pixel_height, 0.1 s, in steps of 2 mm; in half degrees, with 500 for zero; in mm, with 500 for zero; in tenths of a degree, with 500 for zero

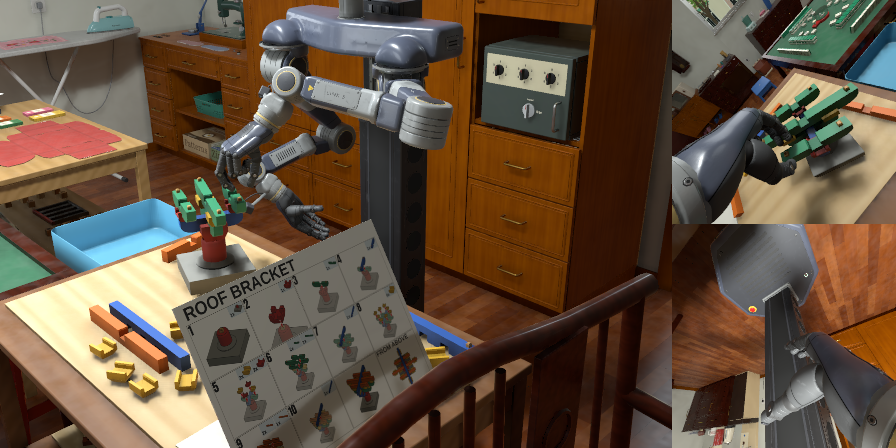R -64 844 1949, 92 13 -38, 4 91 41, 96, tips 15 -12 123, 21 106 124, 4 106 125, -13 107 122, -28 104 102. L -221 570 1545, -4 100 1, 92 3 38, 28, tips 14 -25 124, 24 -68 125, 6 -69 125, -10 -41 65, -21 -38 59. Base. Camera 1606, -1 40 92, 100 3 0

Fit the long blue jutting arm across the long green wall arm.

R320222382t500500500 L251176528500498499500t500499500i500501500m500501500r500500501l501500501 B500500500
